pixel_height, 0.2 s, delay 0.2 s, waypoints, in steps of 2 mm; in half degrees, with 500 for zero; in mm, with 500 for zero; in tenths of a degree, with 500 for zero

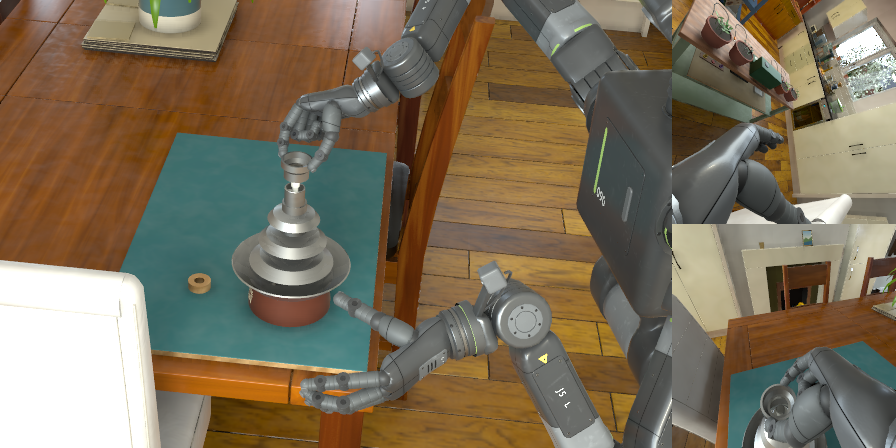R -4 888 1517, -39 79 -48, -78 -1 63, 30, tips 15 14 124, 15 72 125, 6 45 63, -10 43 56, -22 42 51. L 44 827 991, -95 1 31, 28 -41 87, 96, tips 15 12 123, 21 -106 124, 4 -106 125, -13 -107 122, -28 -104 102. Base. Camera 1958, 4 55 83, 100 -6 0

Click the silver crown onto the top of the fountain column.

R295169522500500500485t501518497i502482496m500500500r500500500l500500500 L326343565 B500500500
